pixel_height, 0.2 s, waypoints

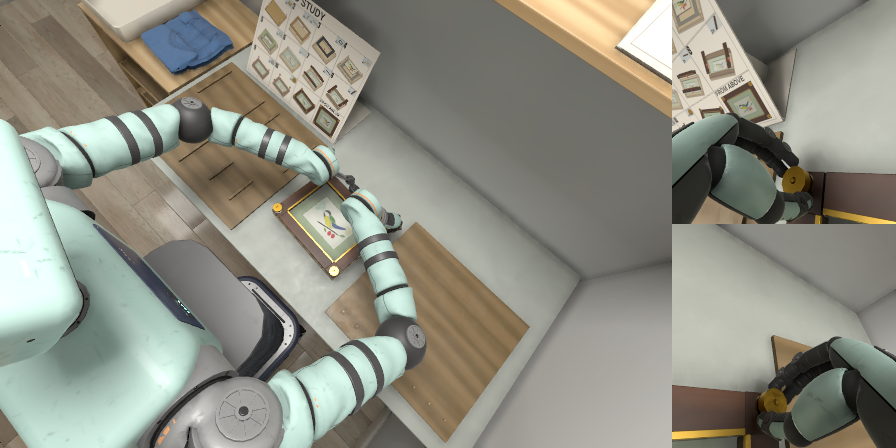R 202 818 299, -2 100 1, 100 2 8, 17, tips 13 25 104, 20 55 105, 5 53 105. L 45 815 476, 3 100 -2, -10 -1 -100, 24, tips 12 -21 105, 20 -57 105, 6 -57 105. Base. Camera 871, 8 93 35, 100 -8 0

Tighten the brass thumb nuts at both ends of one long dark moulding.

R382227053499501500485t501516495i499492498m500493497 L326169056500500500502t500500500i500499500m499498500 B500500500
